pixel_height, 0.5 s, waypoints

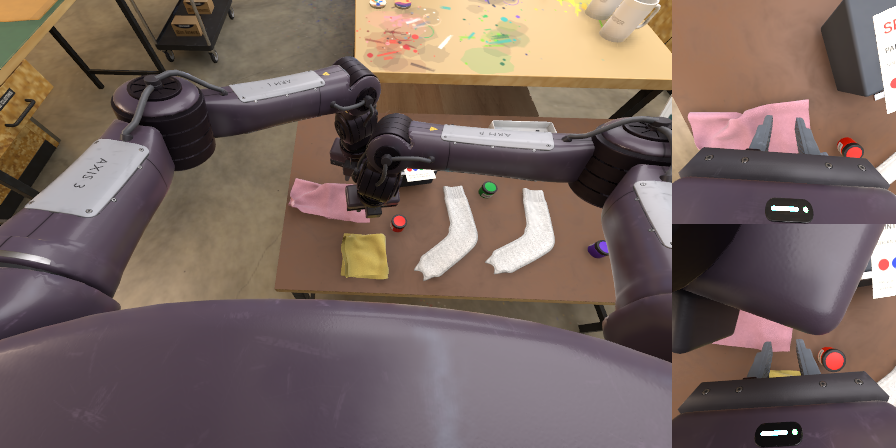R 79 596 349, 2 96 30, 100 -4 8, 34. L 51 589 431, 6 99 10, 94 -3 -33, 32. Base. Camera 658, 0 89 45, 100 0 0

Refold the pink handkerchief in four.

R366206049496522505500 L367180050492474505500
